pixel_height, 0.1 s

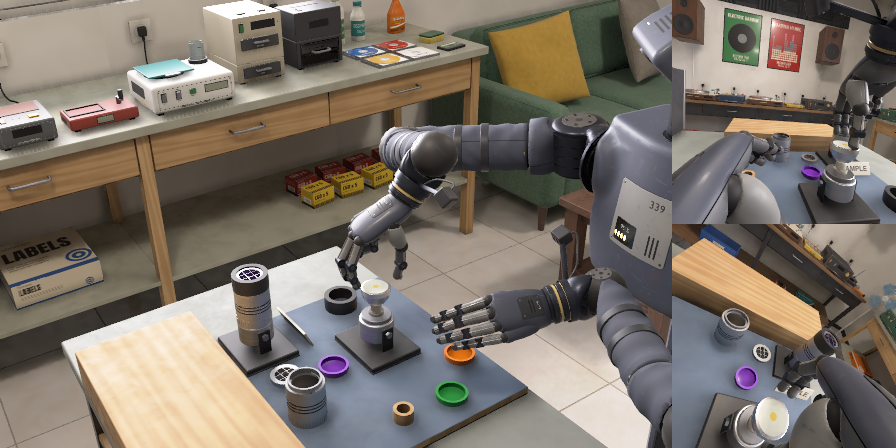R 36 657 1057, 0 100 1, -97 0 -25, 57, tips 15 11 124, 23 82 125, 6 82 125, -10 40 62, -22 39 55. L 166 706 994, -72 57 39, 67 41 63, 96, tips 15 12 123, 21 -106 124, 4 -106 125, -13 -107 122, -28 -104 102. Camera 814, -2 47 88, 100 5 0

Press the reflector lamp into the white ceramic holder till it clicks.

R375275157500500500499t500501500i500499500m500500500r500500502l500501503 L459319108
